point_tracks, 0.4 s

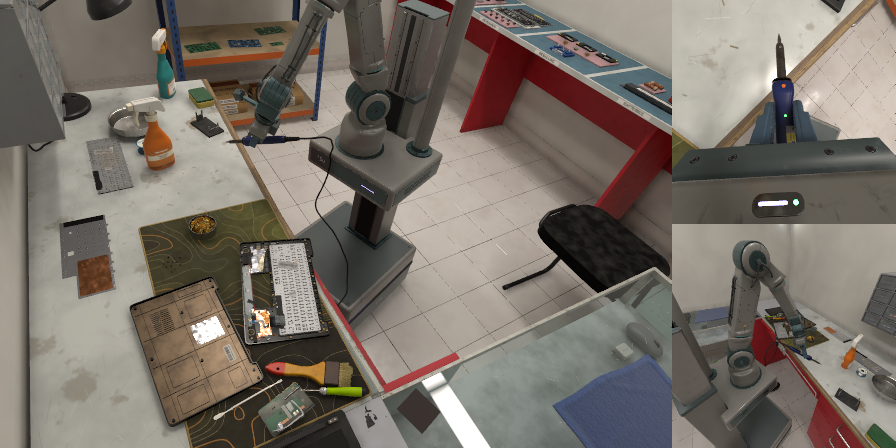R -244 -253 1263, -40 37 84, 24 -84 48, 20. Base. Camera 1615, 12 -70 -71
0: (264.4, 115.6, 1.162)
1: (251.6, 143.8, 1.253)
2: (256.1, 133.8, 1.273)
base: (0.000, 0.000, 0.000)

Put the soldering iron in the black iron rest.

0: (258.3, 105.9, 1.230)
1: (244.7, 124.5, 1.329)
2: (248.3, 119.9, 1.338)
